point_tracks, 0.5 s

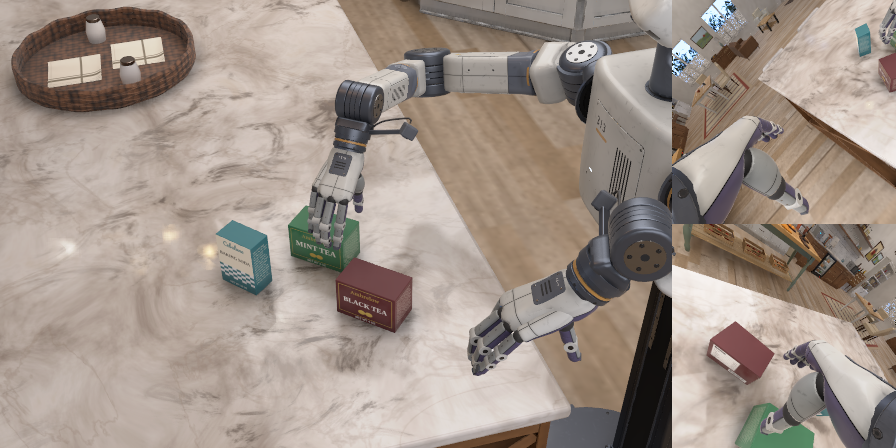R 19 1 1622, 4 78 63, -42 58 -70, 95, tips 15 -8 124, 21 102 125, 4 102 126, -12 103 122, -28 101 104. L 233 158 1098, 4 78 63, 100 0 -7, 96, tips 15 12 123, 21 -106 124, 4 -106 125, -13 -107 122, -28 -104 102. Camera 2072, -4 -78 -63
0: (343.3, 169.4, 1.547)
1: (358.3, 205.3, 1.662)
2: (332.0, 242.3, 1.582)
3: (0.015, -0.008, 0.124)
4: (0.021, 0.102, 0.125)
5: (0.004, 0.102, 0.126)
6: (-0.012, 0.103, 0.122)
7: (-0.028, 0.101, 0.104)
10: (534.3, 279.4, 1.023)
11: (572.7, 352.2, 1.094)
12: (477.2, 351.0, 1.102)
13: (0.015, 0.012, 0.123)
14: (0.021, -0.106, 0.124)
15: (0.004, -0.106, 0.125)
16: (-0.013, -0.107, 0.122)
17: (-0.028, -0.104, 0.102)

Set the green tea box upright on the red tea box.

0: (319.9, 158.4, 1.627)
1: (335.6, 193.2, 1.743)
2: (309.9, 228.0, 1.662)
3: (0.015, -0.009, 0.124)
5: (0.004, 0.103, 0.126)
10: (534.4, 280.0, 1.023)
11: (572.9, 352.7, 1.094)
12: (477.3, 351.5, 1.102)
